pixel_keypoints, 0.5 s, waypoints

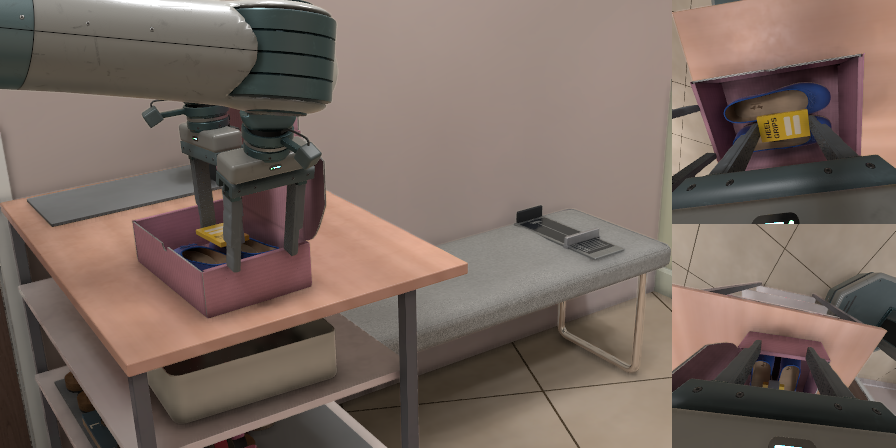R -105 42 1319, -8 85 52, -83 23 -50, 83. L -181 8 1447, 8 95 31, -54 -22 81, 90. Base. Camera 1331, -5 -93 -36

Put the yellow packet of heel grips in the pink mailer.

R429440503458535502394563501 L376418510373516507401537509 B500500500
